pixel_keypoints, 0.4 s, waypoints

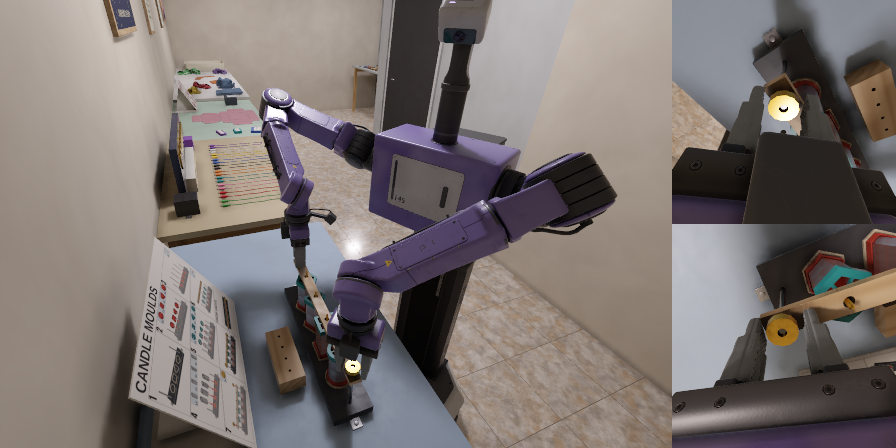R -103 95 937, -3 85 52, 20 52 -83, 39. L 33 276 646, -3 85 52, -94 -20 28, 39. Base. Camera 718, 3 -85 -52

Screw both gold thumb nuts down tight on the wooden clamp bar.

R461495500454544486472552515 L519646500503720467528701531 B500500500
